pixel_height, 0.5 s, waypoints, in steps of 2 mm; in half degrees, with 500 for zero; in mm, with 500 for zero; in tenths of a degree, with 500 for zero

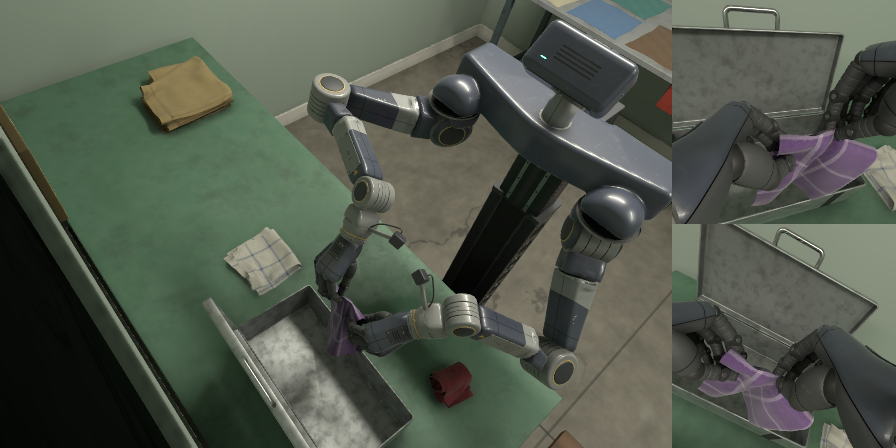R 102 944 503, 16 97 -20, -78 0 -63, 0, tips 13 48 121, 21 58 126, 4 56 125, -13 52 122, -27 54 110. L 142 979 454, -44 73 52, 77 0 64, 0, tips 16 -44 122, 21 -58 126, 4 -57 125, -12 -51 122, -28 -53 109. Base. Camera 2041, 8 80 59, 100 -10 0

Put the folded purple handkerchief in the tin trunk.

R340295547498493501500t505520490i499483493m501494497r500500500l500500500 L357323531498500498500t502478489i499518493m500507497r500499500l500500500
